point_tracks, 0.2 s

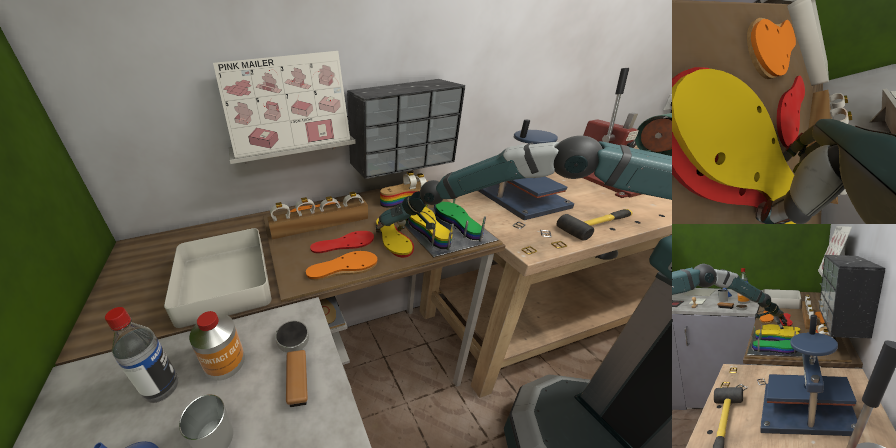R 192 20 1153, 4 45 89, -100 8 0, 40, tips 14 8 125, 15 83 126, 6 44 74. Base. Camera 1581, -6 -84 -54
0: (392.0, 212.6, 1.046)
1: (396.2, 228.0, 1.153)
2: (379.7, 229.3, 1.153)
3: (0.014, 0.008, 0.125)
4: (0.015, 0.083, 0.126)
5: (0.006, 0.044, 0.074)
base: (0.000, 0.000, 0.000)

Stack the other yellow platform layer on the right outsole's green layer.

0: (391.8, 212.6, 1.046)
1: (394.8, 228.1, 1.153)
2: (380.7, 229.2, 1.153)
3: (0.015, 0.015, 0.125)
4: (0.015, 0.079, 0.125)
